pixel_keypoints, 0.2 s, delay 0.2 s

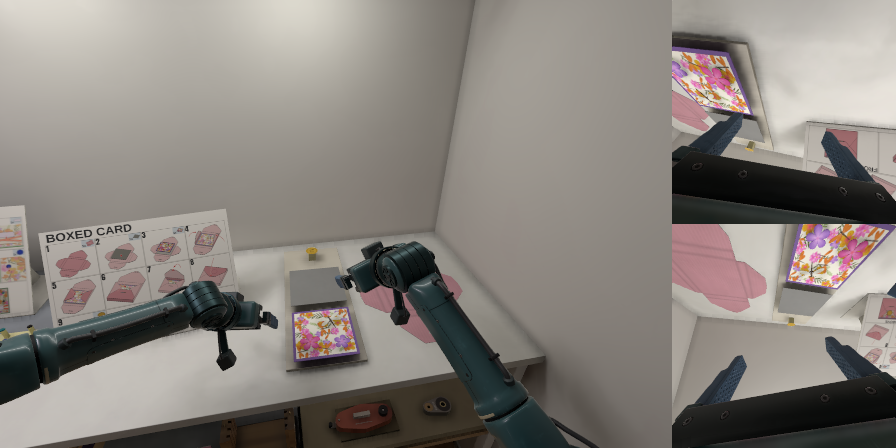R 61 92 672, -22 14 96, -88 41 -26, 110. L -197 224 710, 10 44 89, -99 5 9, 110. Base. Head 2 29. Camera 648, 0 -87 -49

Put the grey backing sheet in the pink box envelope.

R532607545545616522488621537 L390633500
